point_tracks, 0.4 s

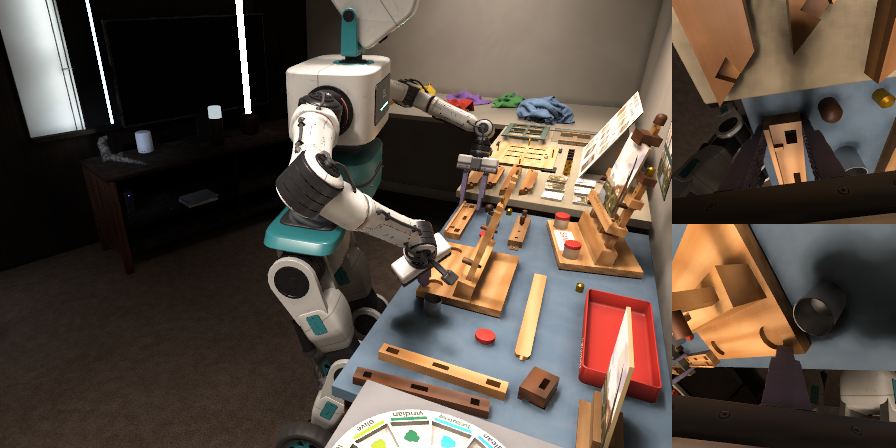R 214 138 1192, 20 42 89, -83 56 -8, 0. L 454 -62 1657, -16 98 11, 89 19 -41, 46. Base. Camera 669, -1 -90 -43
0: (420.5, 262.2, 1.086)
1: (425.9, 277.1, 1.193)
2: (419.2, 281.8, 1.191)
10: (475.6, 169.5, 1.644)
11: (478.8, 206.4, 1.643)
12: (459.1, 202.9, 1.670)
base: (0.000, 0.000, 0.000)

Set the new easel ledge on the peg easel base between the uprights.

0: (420.5, 265.3, 1.090)
1: (425.6, 280.4, 1.197)
2: (419.0, 285.0, 1.195)
10: (476.0, 167.7, 1.639)
11: (477.7, 204.4, 1.641)
12: (461.0, 201.5, 1.664)
